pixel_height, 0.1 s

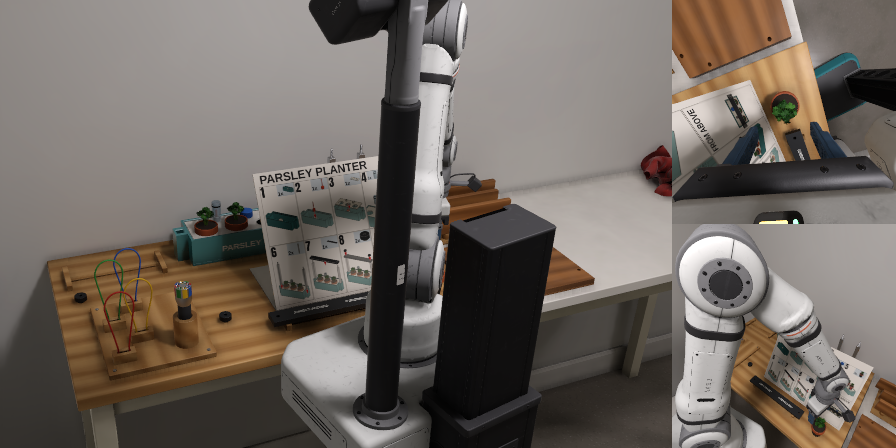R 225 848 1547, -1 100 1, 15 1 -99, 74. Base. Camera 984, 1 46 89, 100 -3 0

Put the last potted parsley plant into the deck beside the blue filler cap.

R434248122500500499500 B500500500
